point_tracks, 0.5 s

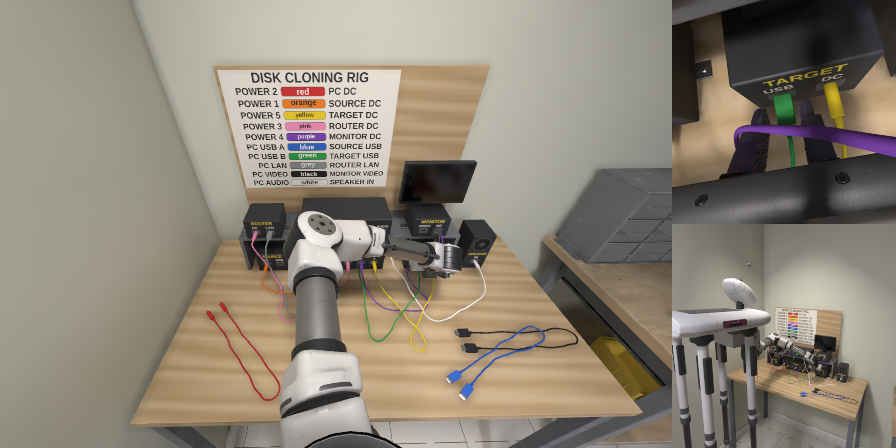R 273 136 839, -1 22 98, 100 -1 1, 28. Base. Camera 672, 0 -79 -61
0: (430.2, 261.0, 0.722)
1: (409.4, 263.7, 0.838)
2: (423.6, 263.5, 0.839)
base: (0.000, 0.000, 0.000)

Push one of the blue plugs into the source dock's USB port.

0: (443.8, 266.9, 0.638)
1: (418.3, 269.0, 0.755)
2: (434.1, 268.8, 0.756)
